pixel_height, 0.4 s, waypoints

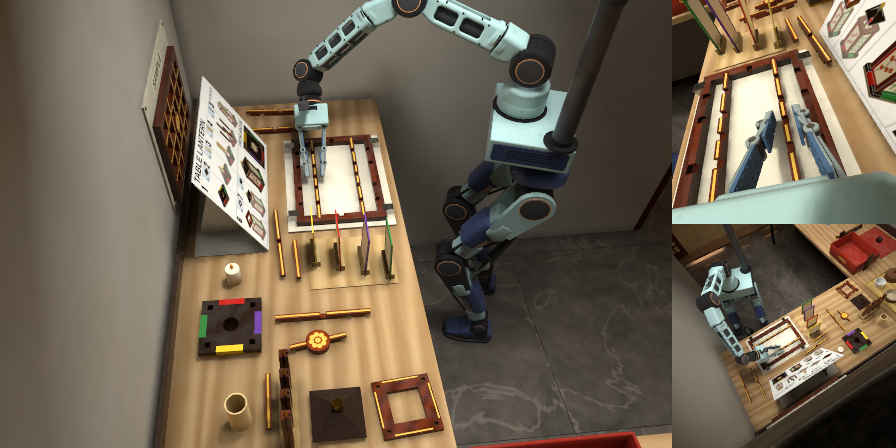R -62 1127 1222, 7 64 -77, -100 -1 -9, 30. Base. Camera 1173, 0 74 67, 100 0 0

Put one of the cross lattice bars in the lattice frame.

R308141113499535499500
